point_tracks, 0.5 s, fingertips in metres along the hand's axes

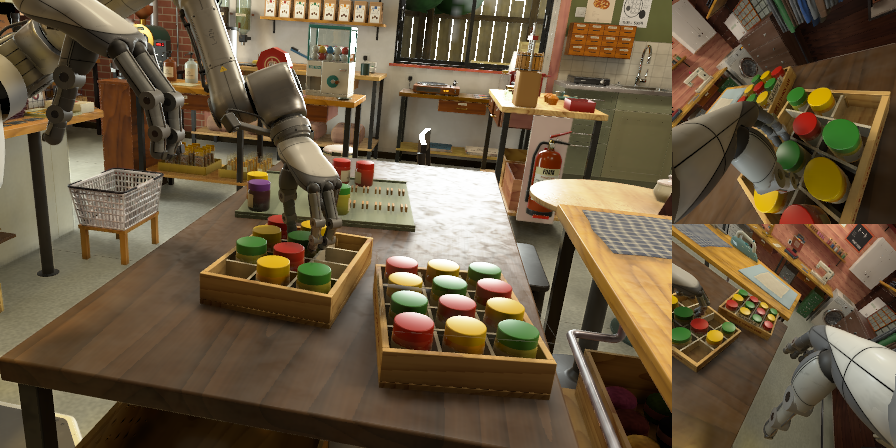R -219 -86 564, -7 95 32, 98 13 -17, 104, tips 9 -10 133, 25 112 135, 6 113 135, -11 113 131. L -49 17 881, -6 95 32, -65 -28 71, 52, tips 13 -16 134, 26 -84 135, 7 -84 135, -11 -44 64. Base. Camera 365, 6 -95 -32
0: (104.8, 5.6, 0.526)
1: (56.1, 129.5, 0.575)
2: (170.7, 142.1, 0.553)
3 thumb: (0.009, -0.010, 0.133)
4 index: (0.025, 0.112, 0.135)
5 middle: (0.006, 0.113, 0.135)
6 ring: (-0.011, 0.113, 0.131)
10: (306.6, 157.6, 0.843)
11: (289.4, 227.7, 0.907)
12: (317.8, 241.3, 0.856)
13 thumb: (0.013, -0.016, 0.134)
14 index: (0.026, -0.084, 0.135)
15 middle: (0.007, -0.084, 0.135)
16 ring: (-0.011, -0.044, 0.064)
base: (0.000, 0.000, 0.000)

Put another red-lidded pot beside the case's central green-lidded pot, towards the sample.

5 middle: (0.007, 0.113, 0.135)
10: (306.9, 151.3, 0.841)
11: (289.6, 222.0, 0.905)
12: (318.2, 235.3, 0.854)
13 thumb: (0.013, -0.017, 0.134)
16 ring: (-0.011, -0.043, 0.070)
